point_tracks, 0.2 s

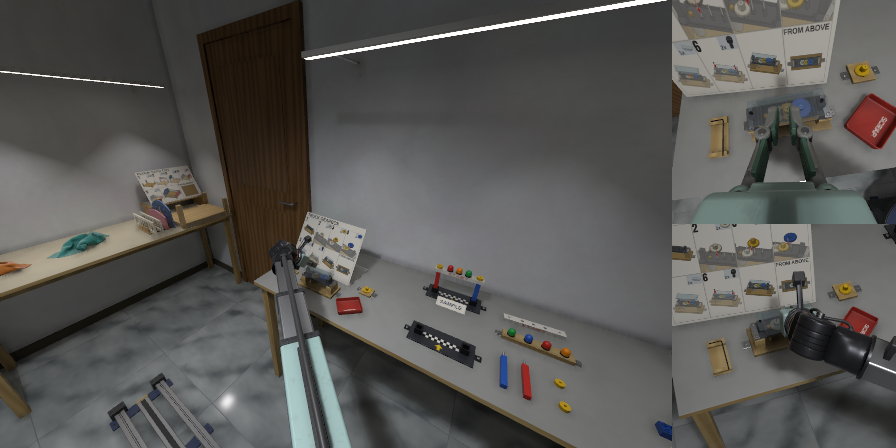R -110 186 1100, 46 35 81, 76 32 -57, 13. Camera 771, 0 -92 -40
0: (296.2, 256.7, 1.003)
1: (309.1, 261.4, 1.110)
2: (314.0, 264.3, 1.091)

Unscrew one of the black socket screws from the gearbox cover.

0: (296.9, 254.7, 1.010)
1: (309.7, 260.1, 1.116)
2: (312.8, 265.1, 1.096)
